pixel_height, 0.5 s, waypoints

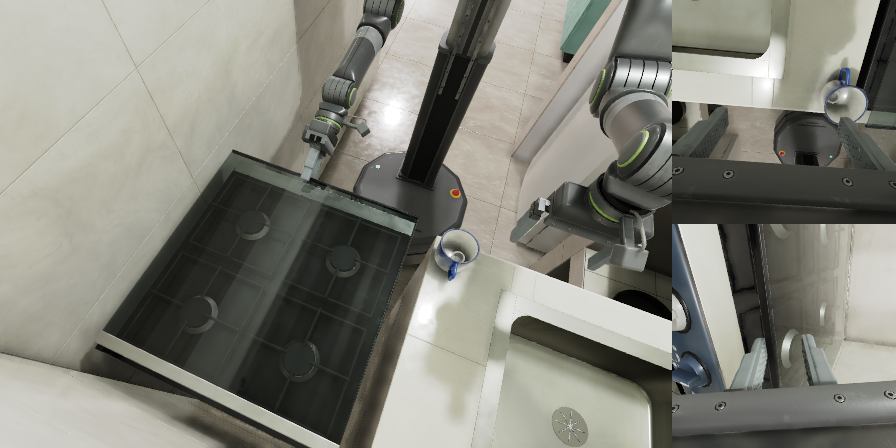R -39 681 513, -33 47 -82, -18 -88 -44, 35. L 362 495 246, 0 100 0, -92 0 38, 110. Camera 748, 3 87 49, 100 -4 0

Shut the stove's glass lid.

R308180048503500499499 L555247253
